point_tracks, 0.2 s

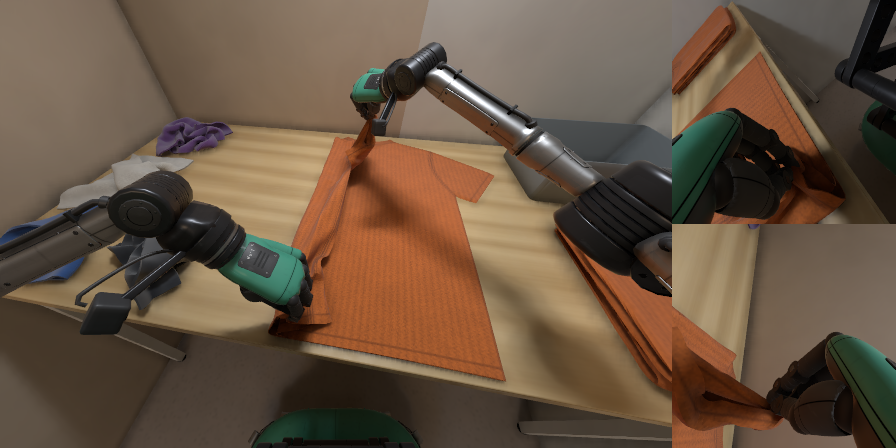R 87 -283 578, 23 4 97, -83 -51 22, 0, tips 15 48 123, 22 52 126, 2 50 127, -12 47 122, -28 49 109. L -77 131 348, 3 64 77, -97 -16 17, 0, tips 16 -52 118, 23 -60 126, 5 -48 121, -12 -50 122, -28 -53 109. Base. Head 0 34. Camera 400, 0 -67 -74
0: (363.9, 83.2, 0.461)
1: (372.1, 114.9, 0.576)
2: (365.4, 111.7, 0.580)
3: (0.015, 0.048, 0.123)
4: (0.022, 0.052, 0.126)
5: (0.002, 0.050, 0.127)
6: (-0.012, 0.047, 0.122)
7: (-0.028, 0.049, 0.109)
10: (264.4, 269.9, 0.256)
11: (279.2, 305.7, 0.350)
12: (291.2, 308.6, 0.346)
13: (0.016, -0.052, 0.118)
14: (0.023, -0.060, 0.126)
15: (0.005, -0.048, 0.121)
16: (-0.012, -0.050, 0.122)
17: (-0.028, -0.053, 0.109)
base: (0.000, 0.000, 0.000)
head: (-0.002, 0.602)

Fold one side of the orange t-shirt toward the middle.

0: (374.3, 92.2, 0.475)
1: (381.2, 123.2, 0.588)
2: (374.6, 120.2, 0.593)
3: (0.021, 0.086, 0.098)
4: (0.019, 0.026, 0.112)
5: (0.005, 0.034, 0.117)
6: (-0.012, 0.048, 0.122)
7: (-0.028, 0.050, 0.109)
10: (262.8, 273.5, 0.257)
11: (277.3, 309.5, 0.349)
12: (289.2, 312.8, 0.345)
13: (0.021, -0.077, 0.102)
14: (0.019, -0.032, 0.113)
15: (0.005, -0.045, 0.119)
16: (-0.012, -0.051, 0.122)
17: (-0.028, -0.052, 0.109)
base: (0.000, 0.000, 0.001)
